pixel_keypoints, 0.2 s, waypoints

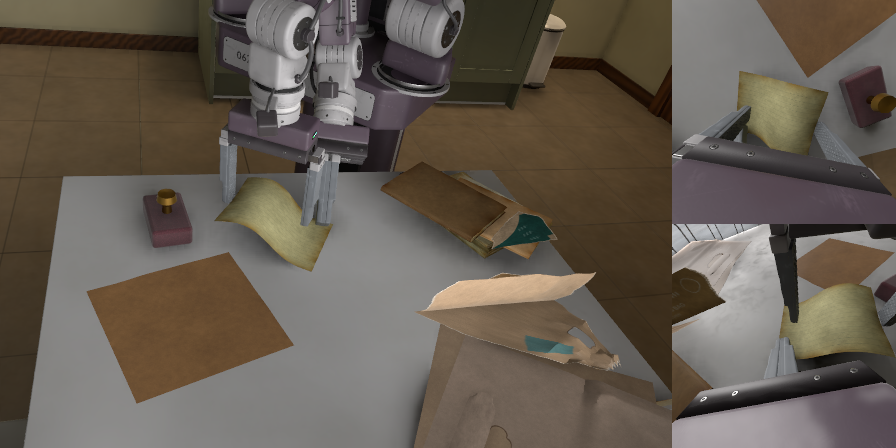R -19 -11 903, -10 98 -19, -99 -12 -11, 0. L -99 -30 860, -14 79 60, -95 -28 15, 110. Camera 559, 16 -78 -61

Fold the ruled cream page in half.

R494379502493492503480490503 L445344484396437486480475486
